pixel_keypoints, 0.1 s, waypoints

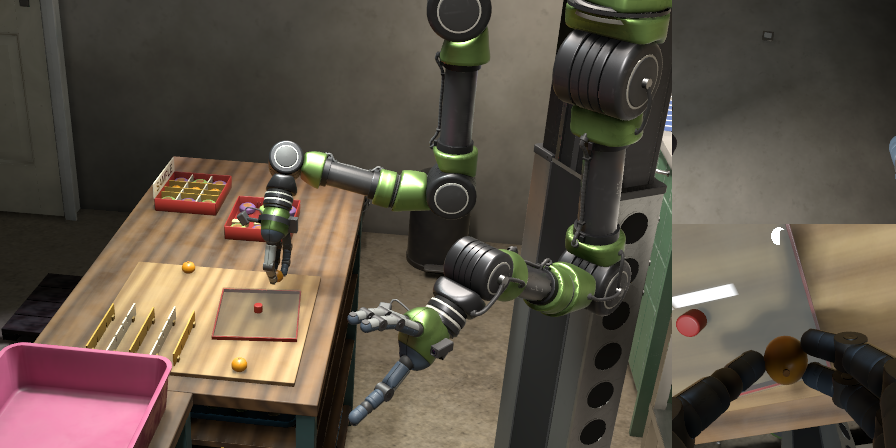R -126 102 1900, -3 90 44, 24 -42 88, 21, tips 0 -20 145, 12 19 146, -12 18 147. L 33 187 1167, -74 28 -61, -4 89 45, 126, tips 0 75 145, 12 -74 147, -12 -74 147. Base. Camera 1023, 3 -89 -45

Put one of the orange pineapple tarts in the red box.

R437462549434539553441532544t500503499i500499500m500497499 L587666499522782500527643500i500500500m500500500 B500500500
